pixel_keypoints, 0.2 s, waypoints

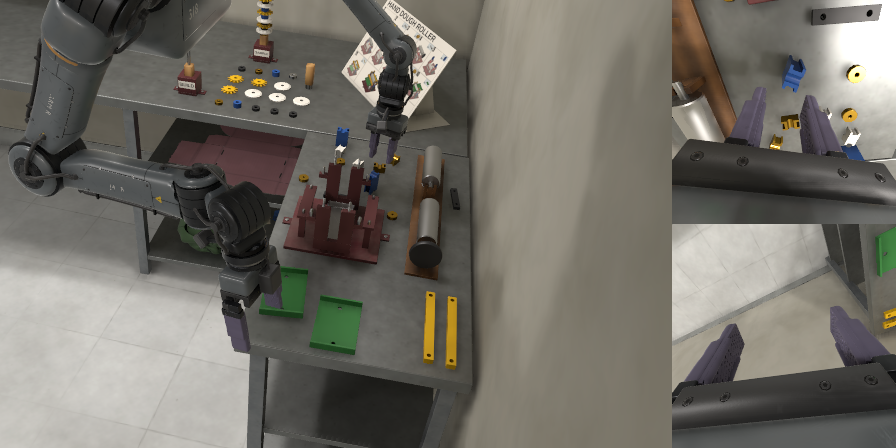R -124 153 1072, 6 82 57, 41 -54 73, 94. L 121 -184 1795, -11 78 62, -89 -35 29, 39. Base. Camera 1084, 10 -77 -62

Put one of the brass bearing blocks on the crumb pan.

R411553500403678500438609500 L551336500534390500554401500 B485540481
